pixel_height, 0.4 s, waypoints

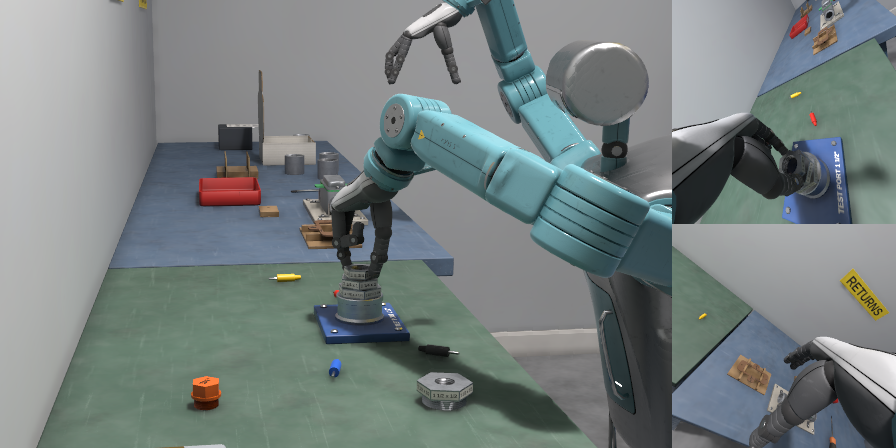R 163 89 1779, 0 100 0, -100 0 5, 96, tips 15 -12 123, 21 106 124, 4 106 125. L 34 309 1238, 1 100 -1, 72 -1 -69, 19, tips 16 -23 124, 16 -71 125, 7 -44 66. Base. Camera 397, 0 20 98, 100 0 0

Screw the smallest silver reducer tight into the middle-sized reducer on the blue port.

R423077307t500500500 L359263087501600501485t501485497i502515497m500499496 B500500500
